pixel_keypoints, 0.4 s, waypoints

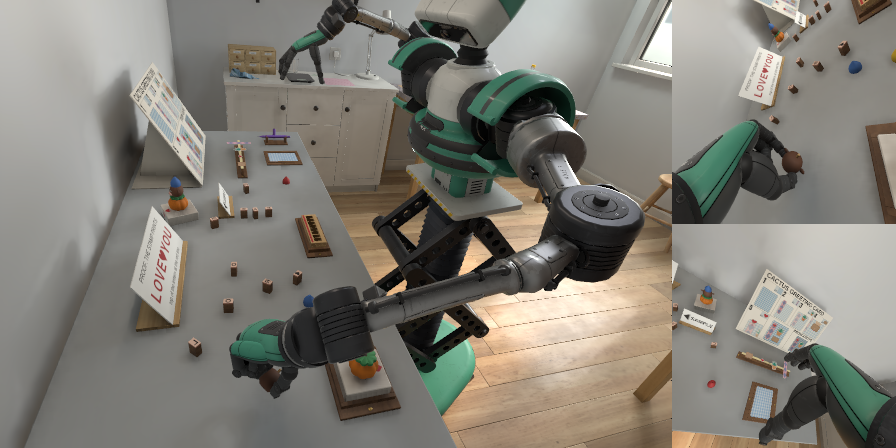R -101 -439 1121, -11 84 54, -99 -9 -7, 96, tips 15 -12 123, 21 106 124, 4 106 125, -13 107 122, -28 104 102. L -100 225 541, -20 87 45, 75 43 -50, 13, tips 15 -27 124, 15 -66 125, 6 -44 64, -10 -42 58, -21 -41 52. Base. Camera 550, 10 -84 -54

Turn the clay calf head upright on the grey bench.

R468215500485284501446278500 L425656468433740510421730490t501493498i501507498m500500500r500502501l500500500 B500500500
